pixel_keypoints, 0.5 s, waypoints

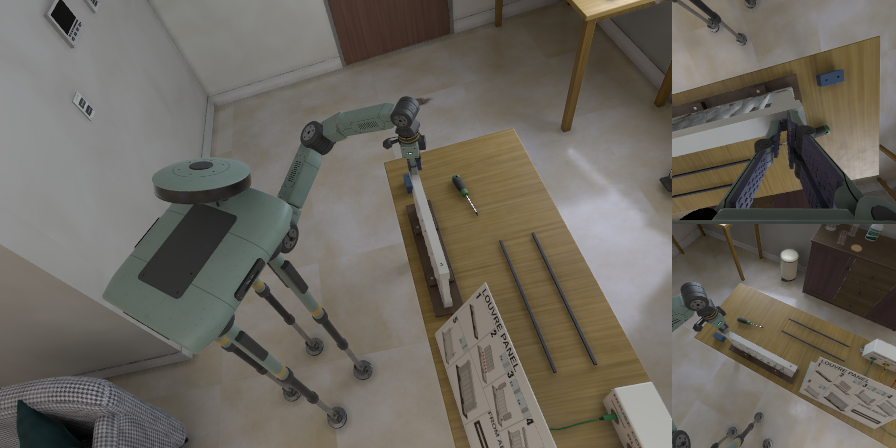R 264 -186 1440, 26 56 79, 14 -83 54, 8. Base. Camera 2170, -26 -56 -79

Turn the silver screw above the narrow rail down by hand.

R573378500578423497576408503 B500500500
